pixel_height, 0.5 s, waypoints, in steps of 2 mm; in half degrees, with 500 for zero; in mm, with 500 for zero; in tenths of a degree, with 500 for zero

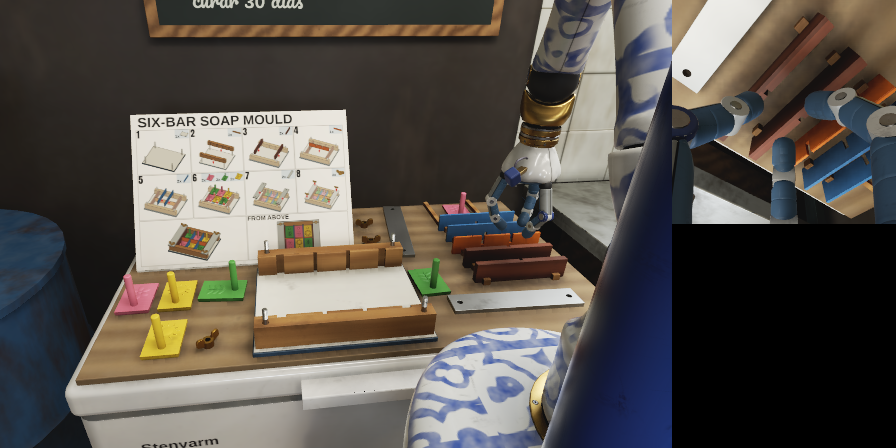R 325 360 698, -2 100 0, -34 -1 94, 34, tips 0 -25 147, 22 12 146, -22 12 147. Base. Camera 1336, 0 46 89, 100 -1 0

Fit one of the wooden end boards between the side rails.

R524243467500524498501t500500500i500501500m500500500 B500500500
